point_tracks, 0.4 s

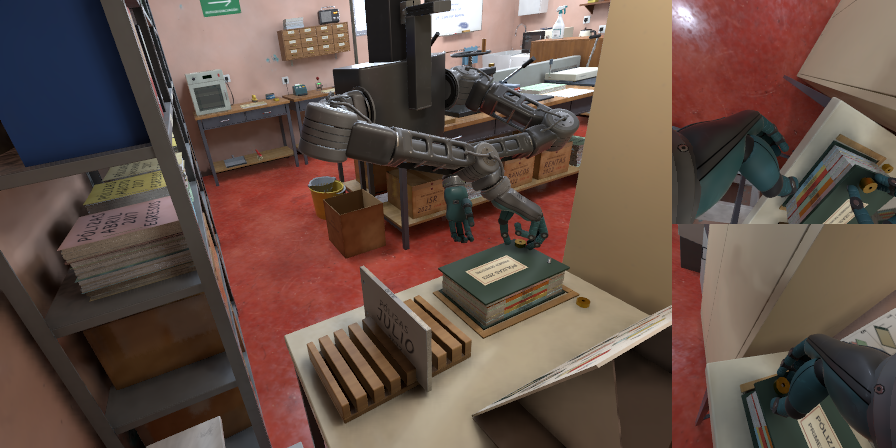R 436 40 872, 11 89 44, 90 10 -43, 33, tips 15 23 124, 24 70 125, 6 71 126, -10 40 65. L 364 18 996, -1 66 -75, -13 -75 -65, 41, tips 15 -19 124, 21 -74 125, 4 -75 125, -13 -75 121. Base. Camera 569, -12 -88 -45
0: (524.1, 193.4, 0.818)
1: (506.1, 238.6, 0.883)
2: (530.7, 241.4, 0.860)
3: (0.015, 0.023, 0.124)
4: (0.024, 0.070, 0.125)
5: (0.006, 0.071, 0.126)
6: (-0.010, 0.040, 0.065)
10: (458.0, 202.2, 1.086)
11: (470.2, 221.1, 0.976)
12: (467.7, 237.5, 1.015)
13: (0.015, -0.019, 0.124)
14: (0.021, -0.074, 0.125)
15: (0.004, -0.075, 0.125)
16: (-0.013, -0.075, 0.121)
base: (0.000, 0.000, 0.000)

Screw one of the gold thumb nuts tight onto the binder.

0: (524.2, 193.3, 0.816)
1: (507.4, 241.2, 0.871)
2: (529.5, 238.4, 0.870)
3: (0.015, 0.022, 0.124)
4: (0.024, 0.071, 0.125)
6: (-0.010, 0.041, 0.066)
10: (458.1, 202.3, 1.086)
11: (470.3, 221.2, 0.976)
12: (467.8, 237.5, 1.015)
13: (0.015, -0.018, 0.124)
14: (0.021, -0.075, 0.125)
15: (0.004, -0.076, 0.125)
16: (-0.012, -0.075, 0.121)
